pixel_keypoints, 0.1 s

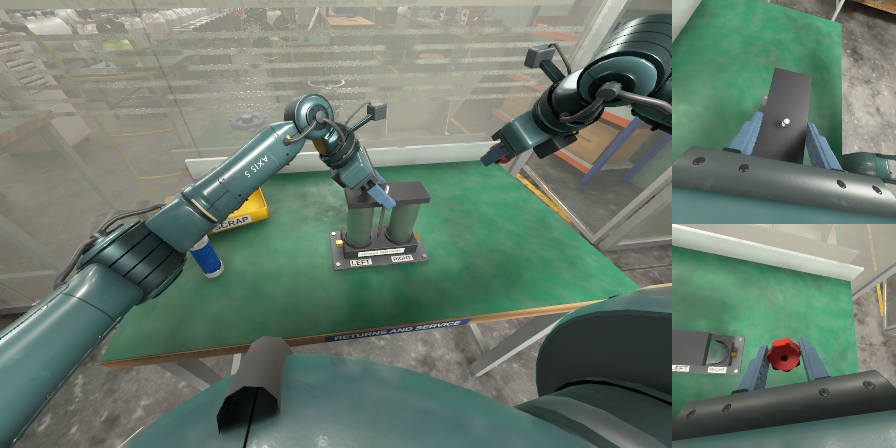R 307 -133 450, 4 14 99, 89 -46 3, 41. L 97 -64 487, 67 47 58, 12 70 -70, 58. Base. Head -14 45. Camera 471, 0 -71 -70

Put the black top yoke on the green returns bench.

R716337500651402500673384499 L510370434555448450546418438
